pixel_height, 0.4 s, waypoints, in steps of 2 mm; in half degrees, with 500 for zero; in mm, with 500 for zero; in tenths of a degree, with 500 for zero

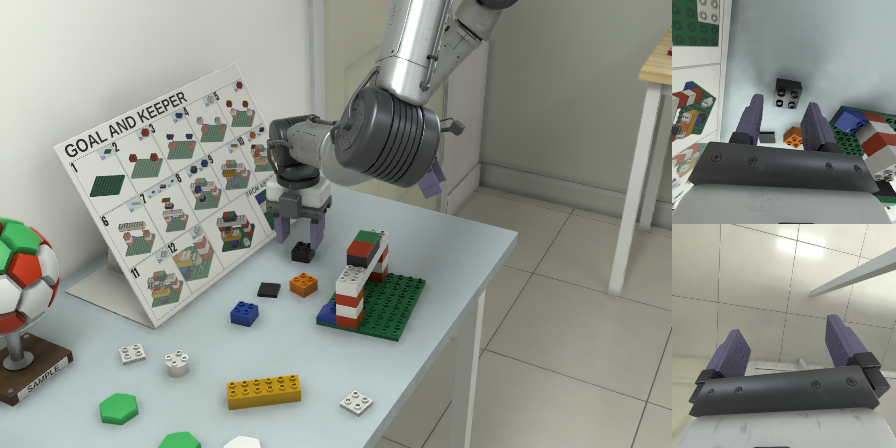R 205 808 1562, 43 85 -28, -20 -22 -96, 94. L -65 694 1162, 0 100 0, 95 0 -32, 48. Base. Camera 1492, 0 50 87, 100 1 0

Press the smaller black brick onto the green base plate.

R433183342 L301244390 B500500500
